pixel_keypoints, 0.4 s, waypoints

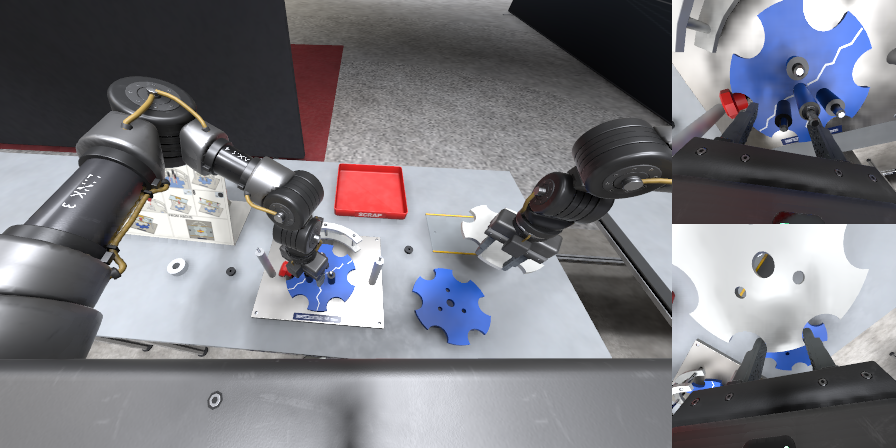R 374 79 532, -1 58 81, 76 54 -38, 51. L -75 135 606, 0 58 81, 82 46 -33, 70. Base. Head 0 54. Camera 640, 0 -58 -81

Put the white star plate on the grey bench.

R728558498674577499700606499 L466544514485588513459562512 B500500500
